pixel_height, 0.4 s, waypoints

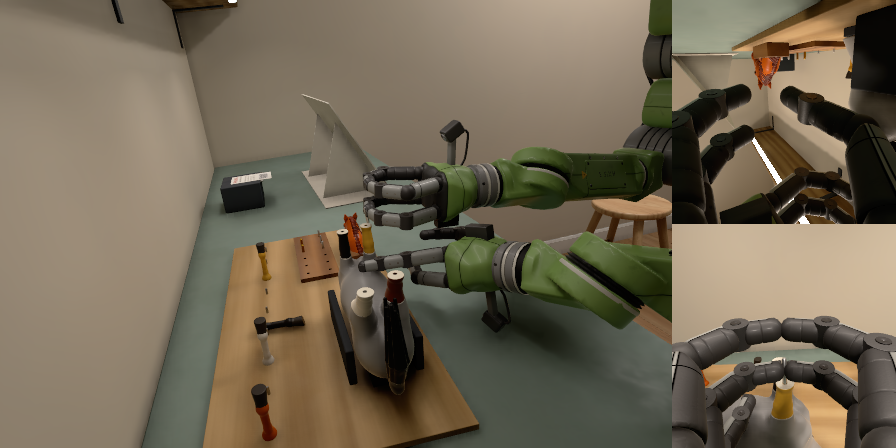R 15 173 492, -98 -6 -17, -17 0 99, 0, tips 19 -8 130, 18 5 130, -18 7 131, -18 -8 131. L 85 279 526, -59 21 78, -80 -6 -60, 21, tips 18 4 145, 18 -33 147, -18 -33 146, -18 110 122. Base. Camera 359, -5 38 92, 99 12 0

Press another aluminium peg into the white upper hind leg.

R361193194500501499500t500501500i500498499m500496498r500505497 L415261066505500492501t500500500i500500500m500500500r500498502 B500500500
